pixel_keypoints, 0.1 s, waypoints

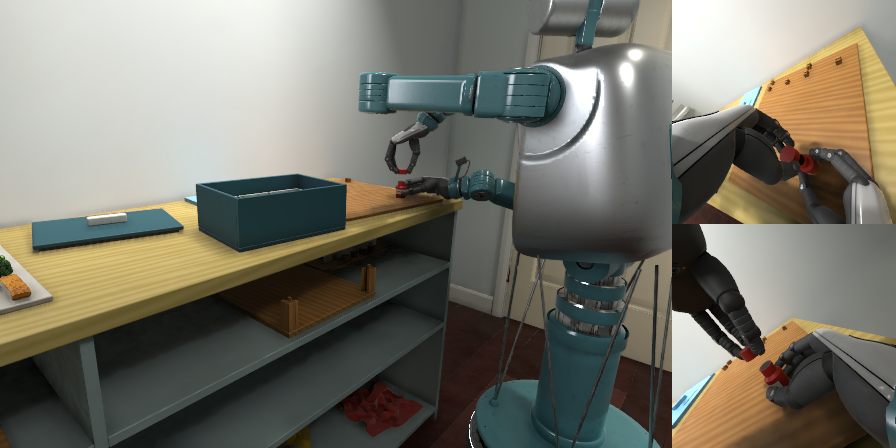R 199 -98 1269, -96 26 -10, -17 -27 95, 27, tips 16 25 124, 24 67 126, 6 67 125. L 194 -160 1249, -2 96 27, 99 5 -12, 21, tips 15 -28 124, 24 -63 125, 7 -64 125. Base. Camera 1068, 2 -96 -27

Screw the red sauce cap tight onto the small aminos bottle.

R603433500568451504564447497t500502500i500499500m500499500 L568355501570418501561417500t501491498i499505499m500505499 B500500500
